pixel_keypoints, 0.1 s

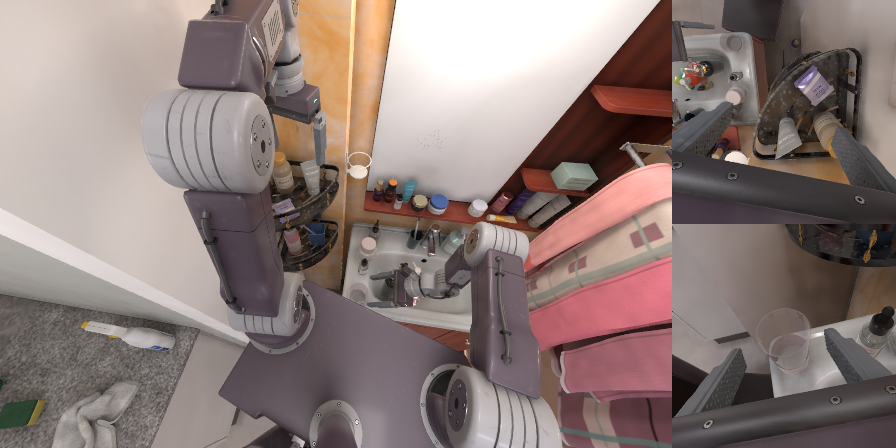R 132 240 879, -73 26 63, 17 -83 54, 88. L -88 -166 552, 0 54 84, -90 -36 24, 110. Camera 1819, 0 -54 -84

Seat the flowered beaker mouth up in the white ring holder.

R563594510 L451312499436377499486402499
